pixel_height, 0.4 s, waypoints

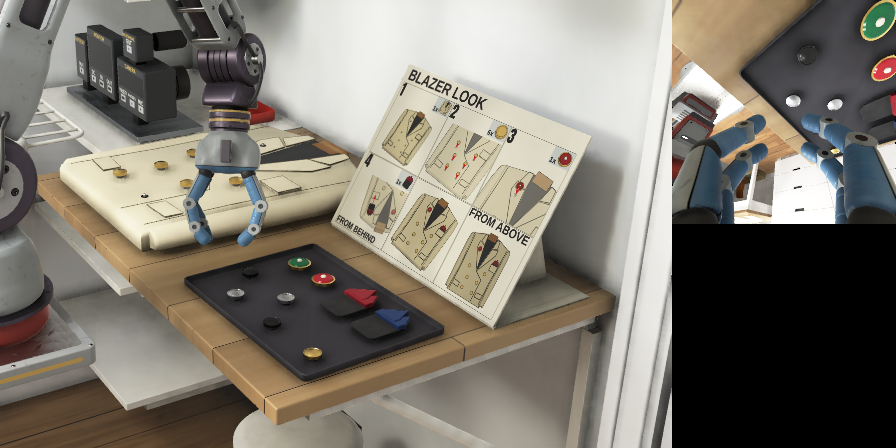R -140 642 1404, -1 92 -38, 100 1 1, 38, tips 18 -27 147, 18 27 146, -18 27 147, -18 -27 146. Camera 744, 1 40 91, 100 -3 0

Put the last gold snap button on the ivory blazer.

R282275101502495500501t500500500i500501500m500500500r500500500
